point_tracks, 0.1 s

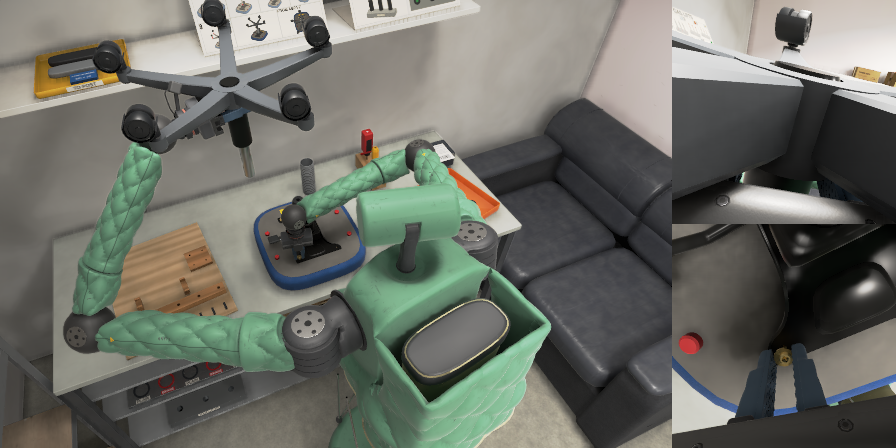R -139 118 1763, 3 68 74, 98 -15 10, 16. L -221 -288 1105, 87 -42 27, 49 64 -59, 49. Base. Camera 2251, -3 -67 -74
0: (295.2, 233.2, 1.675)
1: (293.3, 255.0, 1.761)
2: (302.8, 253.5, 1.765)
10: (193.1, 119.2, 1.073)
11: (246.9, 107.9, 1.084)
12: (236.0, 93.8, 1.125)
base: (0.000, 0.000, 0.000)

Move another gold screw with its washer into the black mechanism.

0: (295.2, 234.0, 1.677)
1: (293.6, 255.7, 1.764)
2: (302.6, 254.3, 1.767)
10: (192.8, 117.5, 1.069)
11: (246.0, 105.2, 1.084)
12: (236.6, 93.1, 1.119)
